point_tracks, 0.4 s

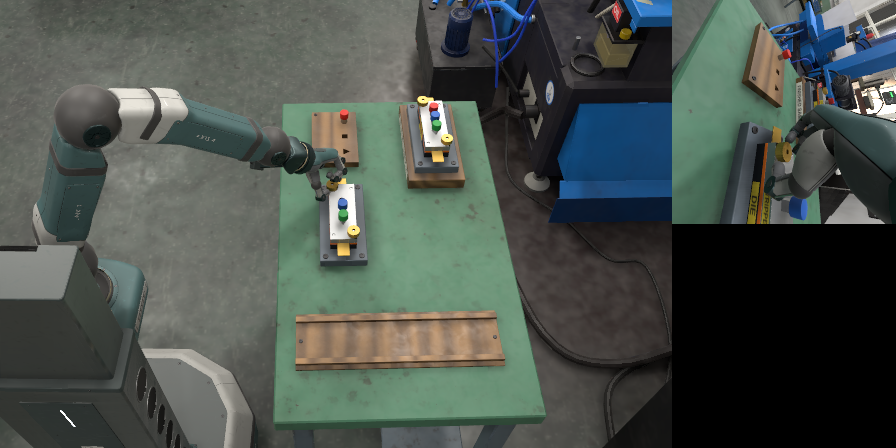R -3 -76 1451, 35 73 59, 54 -67 51, 20, tips 16 22 106, 17 72 107, 6 44 74. Base. Camera 1171, 1 -60 -80
0: (313.8, 144.8, 1.380)
1: (328.7, 194.4, 1.441)
2: (338.7, 182.5, 1.462)
3: (0.016, 0.022, 0.106)
4: (0.017, 0.072, 0.107)
5: (0.006, 0.044, 0.074)
base: (0.000, 0.000, 0.000)

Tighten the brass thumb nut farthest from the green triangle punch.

0: (313.6, 144.9, 1.380)
1: (329.4, 193.3, 1.443)
2: (337.6, 183.6, 1.460)
3: (0.017, 0.027, 0.106)
4: (0.018, 0.067, 0.107)
5: (0.006, 0.044, 0.073)
base: (0.000, 0.000, -0.001)
